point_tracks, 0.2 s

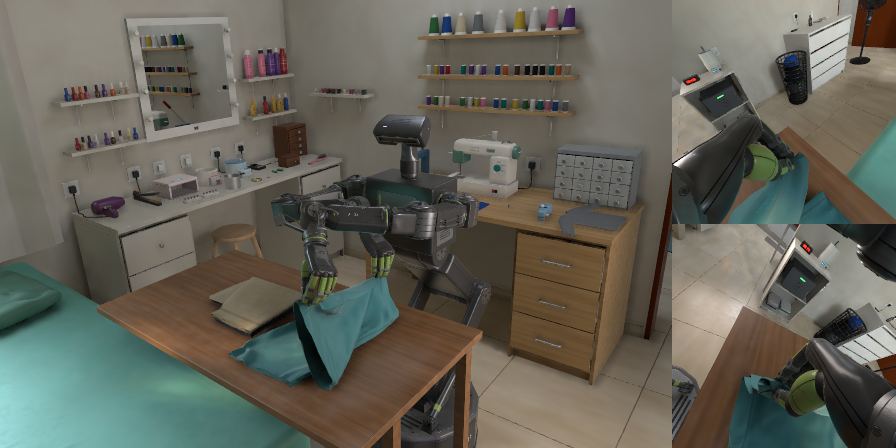R 149 152 1644, 6 94 34, 57 25 -78, 2, tips 14 29 124, 21 46 124, 2 47 125, -13 47 122, -27 49 109. L -73 188 1310, -27 96 10, -49 -22 84, 0, tips 14 -37 126, 21 -50 126, 5 -52 126, -13 -47 122, -28 -49 110. Base. Camera 1644, -5 -94 -34
0: (381.9, 236.1, 1.603)
1: (380.6, 271.0, 1.652)
2: (385.2, 273.3, 1.635)
3: (0.014, 0.029, 0.124)
4: (0.021, 0.046, 0.124)
5: (0.002, 0.047, 0.125)
6: (-0.013, 0.047, 0.122)
7: (-0.027, 0.049, 0.109)
10: (318.3, 252.6, 1.298)
11: (303.7, 297.4, 1.318)
12: (307.3, 300.2, 1.301)
13: (0.014, -0.037, 0.126)
14: (0.021, -0.050, 0.126)
15: (0.005, -0.052, 0.126)
16: (-0.013, -0.047, 0.122)
17: (-0.028, -0.049, 0.110)
base: (0.000, 0.000, 0.000)

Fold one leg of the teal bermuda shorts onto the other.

0: (388.9, 237.2, 1.591)
1: (387.5, 272.5, 1.639)
2: (391.9, 274.5, 1.623)
3: (0.018, 0.057, 0.114)
4: (0.019, 0.032, 0.118)
5: (0.005, 0.040, 0.121)
7: (-0.028, 0.049, 0.109)
10: (329.9, 254.7, 1.281)
11: (315.1, 300.3, 1.300)
12: (319.1, 303.1, 1.283)
13: (0.016, -0.056, 0.120)
14: (0.020, -0.041, 0.122)
15: (0.004, -0.048, 0.123)
16: (-0.013, -0.048, 0.122)
base: (0.000, -0.012, -0.023)
